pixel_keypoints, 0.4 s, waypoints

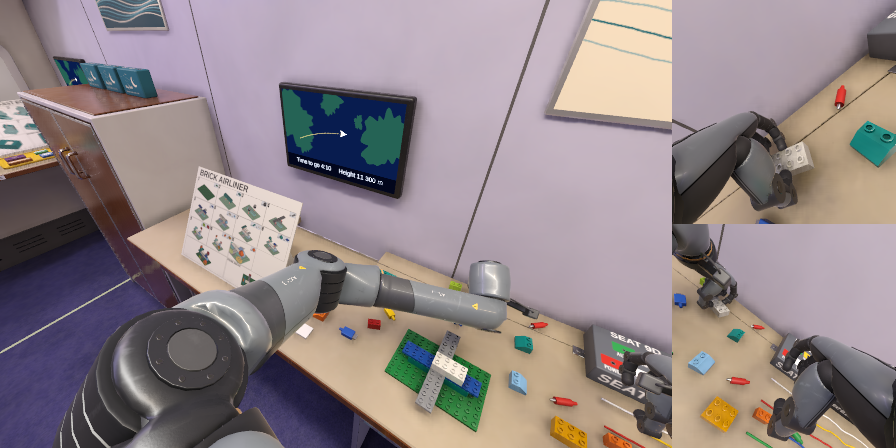R 485 288 444, 0 82 57, 57 -47 67, 25, tips 17 18 107, 27 75 108, 6 44 74, -13 40 66. L 383 228 724, 0 82 58, -58 47 -66, 14, tips 17 -24 108, 26 -66 109, 6 -44 69, -13 -40 61. Base. Head 45 35. Camera 1393, 0 -82 -57

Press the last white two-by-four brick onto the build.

R848704501797780504793747497t500500500i500500500m500500500r500500499 L658578498642629505644622492t503482493i499518490m500500497r500499497 B500500500
